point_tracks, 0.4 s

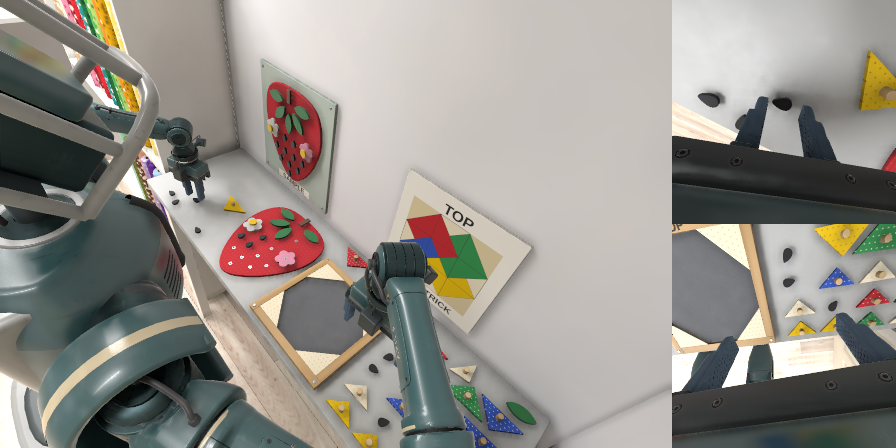R 68 203 623, -9 70 70, 72 54 -45, 110. L -430 -93 1050, -9 71 70, 89 37 -26, 36. Base. Camera 742, 9 -71 -70
0: (385.6, 298.5, 0.539)
1: (346.5, 311.5, 0.652)
2: (401.5, 360.6, 0.595)
10: (185.9, 159.6, 0.966)
11: (201.4, 195.7, 1.043)
12: (187.0, 189.3, 1.057)
base: (0.000, 0.000, 0.000)

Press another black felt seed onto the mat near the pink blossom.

0: (385.6, 298.7, 0.539)
1: (346.5, 311.6, 0.652)
2: (401.5, 360.8, 0.594)
10: (186.3, 161.5, 0.971)
11: (201.6, 197.2, 1.049)
12: (187.3, 190.8, 1.063)
